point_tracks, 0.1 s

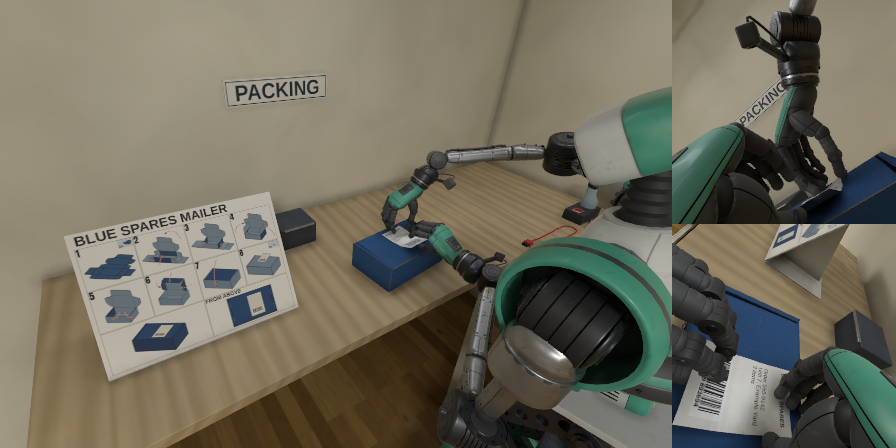R 196 9 1068, 2 84 54, -95 19 -25, 32, tips 15 24 124, 22 72 126, 5 69 125, -12 71 122, -27 72 109. L 235 40 990, -57 6 82, 28 95 13, 25, tips 16 -24 125, 21 -65 125, 4 -64 125, -12 -65 121, -27 -67 109. Base. Camera 1456, 3 -85 -52
0: (402.8, 190.7, 1.003)
1: (407.4, 224.4, 1.074)
2: (392.0, 227.7, 1.061)
3: (0.015, 0.024, 0.124)
4: (0.022, 0.072, 0.126)
5: (0.005, 0.069, 0.125)
6: (-0.012, 0.071, 0.122)
7: (-0.027, 0.072, 0.109)
10: (455.3, 236.1, 0.891)
11: (421.0, 244.8, 0.993)
12: (416.9, 229.5, 0.986)
13: (0.016, -0.024, 0.125)
14: (0.021, -0.065, 0.125)
15: (0.004, -0.064, 0.125)
16: (-0.012, -0.065, 0.121)
17: (-0.027, -0.067, 0.109)
base: (0.000, 0.000, 0.000)

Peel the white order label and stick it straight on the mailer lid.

0: (401.7, 194.5, 1.012)
1: (408.6, 227.1, 1.084)
2: (390.3, 231.4, 1.069)
3: (0.016, 0.024, 0.125)
4: (0.022, 0.084, 0.127)
5: (0.004, 0.077, 0.128)
7: (-0.027, 0.073, 0.109)
10: (460.9, 238.1, 0.878)
11: (425.6, 246.4, 0.980)
12: (421.6, 231.7, 0.974)
13: (0.015, -0.027, 0.124)
15: (0.004, -0.065, 0.125)
